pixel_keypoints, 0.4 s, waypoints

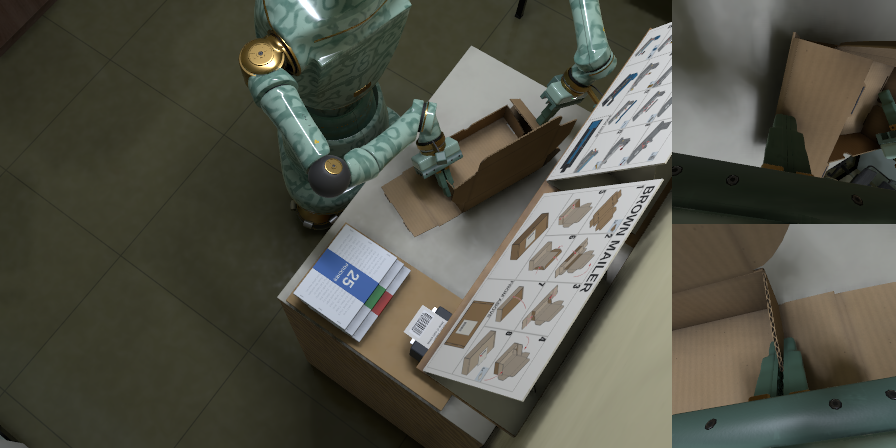R 279 -83 1844, 38 80 48, -86 49 -14, 3. L 509 -257 1838, -36 54 76, -79 26 -55, 0. Base. Camera 1725, -5 -36 -93

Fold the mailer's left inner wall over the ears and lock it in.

R596390505614449505608454505 L724299504688356488706353505 B500500500
